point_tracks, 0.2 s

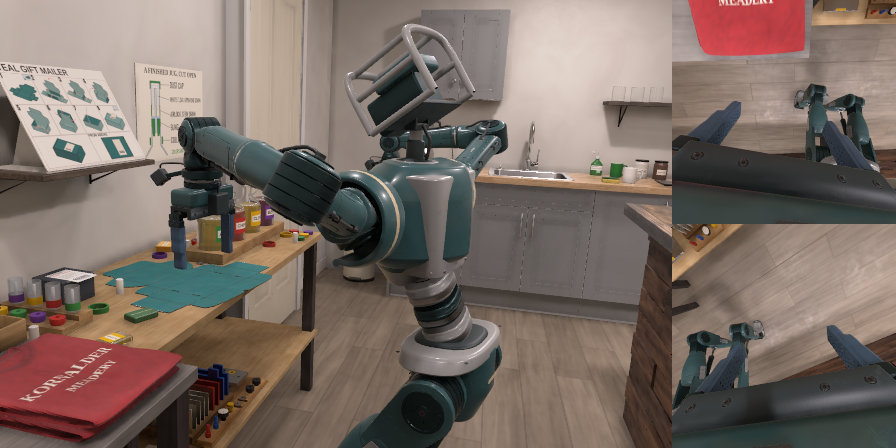R 162 -47 1813, -4 98 20, 52 -15 84, 110. L -234 53 1030, -2 97 23, 49 -19 85, 110. Base. Camera 574, 4 -98 -20
0: (388.9, 169.9, 1.789)
1: (377.2, 210.9, 1.759)
2: (395.6, 205.4, 1.868)
10: (201.9, 186.0, 1.003)
11: (227.5, 244.5, 1.086)
12: (177.3, 261.5, 0.975)
base: (0.000, 0.000, 0.000)

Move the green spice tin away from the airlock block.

0: (388.9, 169.9, 1.789)
1: (377.2, 210.9, 1.759)
2: (395.7, 205.4, 1.868)
10: (202.1, 190.9, 1.010)
11: (228.7, 243.0, 1.105)
12: (185.9, 268.0, 0.993)
